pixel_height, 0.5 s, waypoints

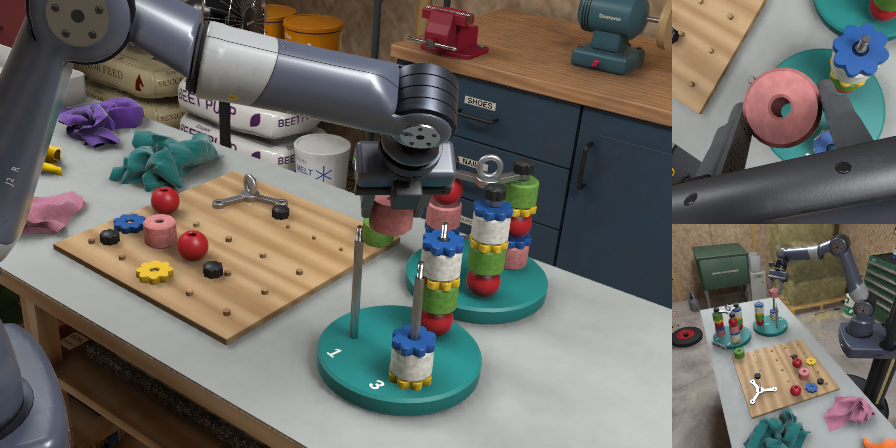R 87 465 965, -5 80 60, 100 0 9, 53. Base. Camera 719, 2 45 89, 100 -4 0

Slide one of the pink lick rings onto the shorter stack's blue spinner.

R424231245500500500490 B500500500
